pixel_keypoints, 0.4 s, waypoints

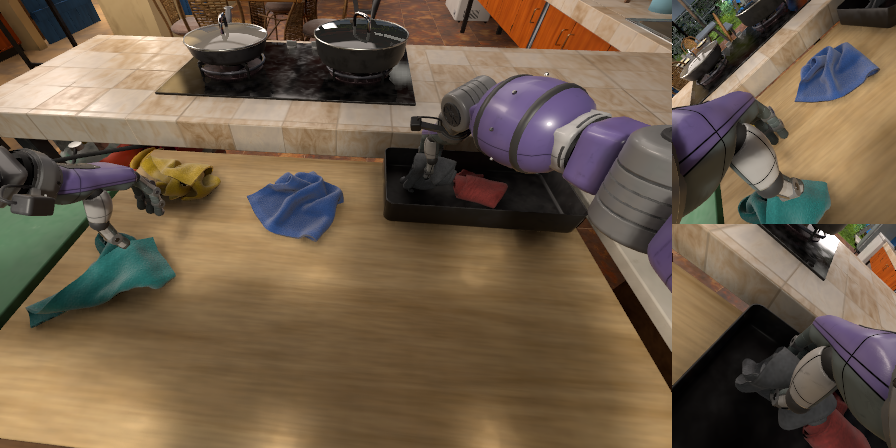R 210 -128 692, 0 72 70, 6 -69 72, 24, tips 15 28 124, 21 67 125, 4 67 125, -13 63 121. L -313 0 469, 0 66 75, -29 72 -63, 56, tips 15 -11 124, 21 -82 125, 3 -83 125, -12 -83 121. Base. Head 0 49. Camera 1305, 0 -66 -75

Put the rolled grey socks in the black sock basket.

R597356506587436501584424496t501502500i500500500m500501500r500500501 L258405500288523504320475497t500500500i500500500m500500500r500500500 B500500500 E500500
